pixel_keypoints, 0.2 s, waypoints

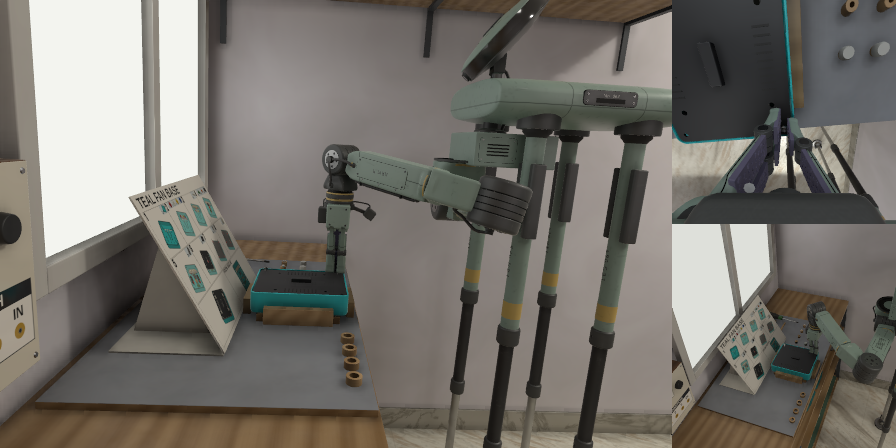R -1 96 1058, -6 98 18, 6 -18 98, 7. Base. Camera 1144, 6 -98 -19

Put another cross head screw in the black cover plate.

R503484501497560506501558497 B500500500
